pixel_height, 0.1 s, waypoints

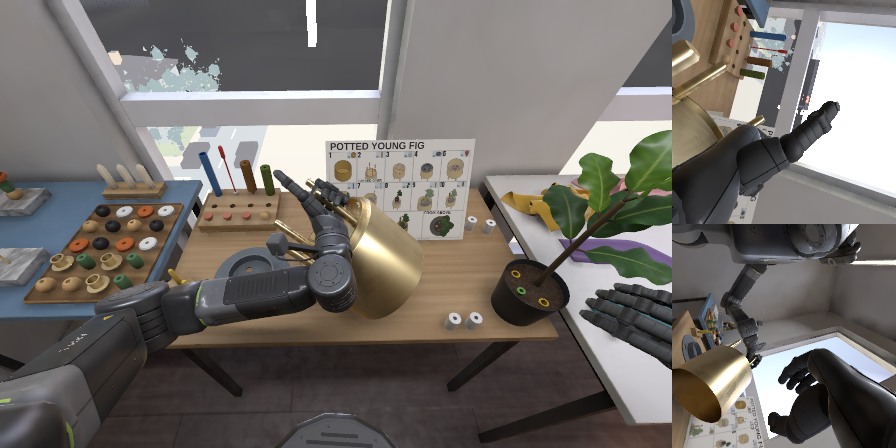R 363 372 167, -48 42 77, -76 -64 -12, 39, tips 14 20 124, 21 74 125, 4 74 126, -12 74 121, -28 76 109. L -2 325 438, 35 -53 77, 52 -57 -63, 0, tips 112 -48 60, 21 -42 64, 6 -40 64, -2 -29 58, -25 -39 71. Base. Head 3 46. Camera 684, 0 74 68, 100 0 0

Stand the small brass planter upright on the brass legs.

R600316312500500500501t500500500i499500500r500500500l500499500 L322177346504500491500t500499501i500499499m499499501r501500499l499499500 B500500500 E499500
